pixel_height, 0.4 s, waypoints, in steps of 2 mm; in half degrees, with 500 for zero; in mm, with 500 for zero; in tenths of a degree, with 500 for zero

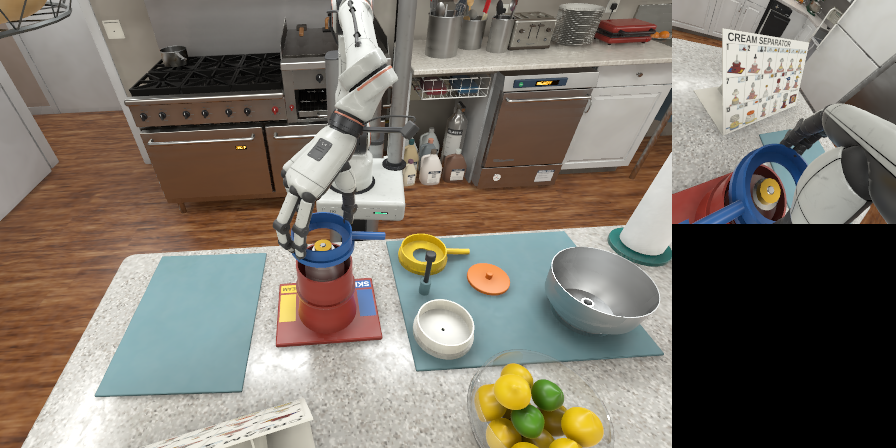R -37 471 546, -1 100 -1, -74 -1 -67, 112, tips 22 3 177, 34 135 179, 8 137 178, -14 61 79, -31 60 72. Base. Camera 1653, -2 64 77, 100 3 0

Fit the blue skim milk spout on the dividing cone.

R324246569501498500485t501521501i500493502m500487500r500500500l501500500 B500500500
